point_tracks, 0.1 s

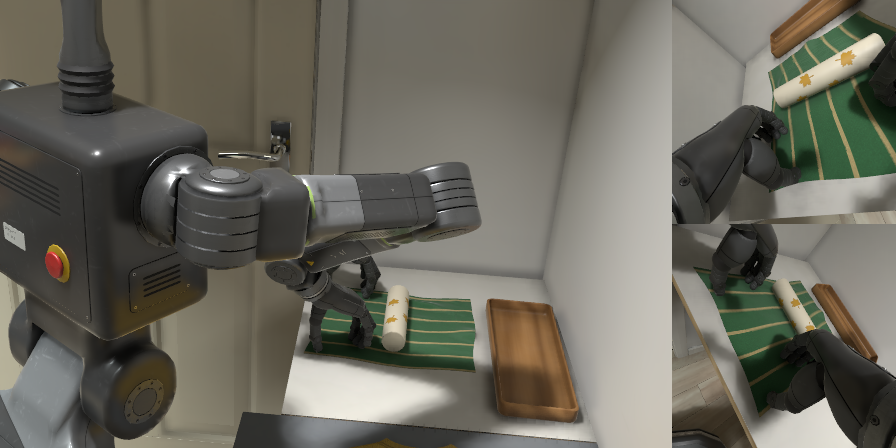R 1 206 1440, -5 90 43, 88 -16 44, 56, tips 15 11 124, 21 82 125, 4 82 125, -13 83 122, -28 84 109. L 24 133 1596, -5 90 43, -99 2 -15, 55, tips 15 -12 124, 21 -82 126, 4 -82 125, -12 -83 122, -28 -85 109. Base. Camera 818, 5 -90 -43
0: (339.1, 279.9, 1.389)
1: (316.4, 343.6, 1.424)
2: (354.1, 334.2, 1.457)
3: (0.015, 0.011, 0.124)
4: (0.021, 0.082, 0.125)
5: (0.004, 0.082, 0.125)
6: (-0.013, 0.083, 0.122)
7: (-0.028, 0.084, 0.109)
10: (350.6, 236.1, 1.544)
11: (328.1, 291.2, 1.590)
12: (366.0, 290.1, 1.601)
13: (0.015, -0.012, 0.124)
14: (0.021, -0.082, 0.126)
15: (0.004, -0.082, 0.125)
16: (-0.012, -0.083, 0.122)
17: (-0.028, -0.085, 0.109)
base: (0.000, 0.000, 0.000)

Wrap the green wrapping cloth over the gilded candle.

0: (338.9, 281.0, 1.390)
1: (316.5, 344.6, 1.425)
2: (353.6, 335.3, 1.458)
3: (0.015, 0.013, 0.125)
4: (0.021, 0.080, 0.125)
5: (0.004, 0.081, 0.126)
6: (-0.013, 0.081, 0.122)
10: (350.4, 237.0, 1.545)
11: (328.2, 292.1, 1.591)
12: (365.5, 291.0, 1.602)
13: (0.015, -0.013, 0.124)
14: (0.021, -0.080, 0.125)
15: (0.004, -0.081, 0.125)
16: (-0.012, -0.081, 0.122)
17: (-0.028, -0.083, 0.109)
